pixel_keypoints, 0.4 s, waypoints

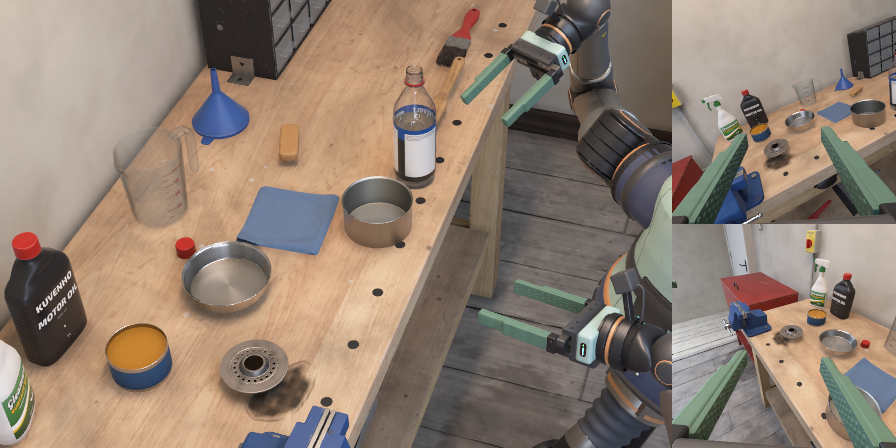R 233 -179 1690, -70 69 -16, -59 -44 67, 80. L 218 101 1416, -79 -26 55, 61 -38 70, 80. Camera 1339, -5 -73 -68

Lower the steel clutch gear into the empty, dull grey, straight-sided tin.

R703238496 L755653495
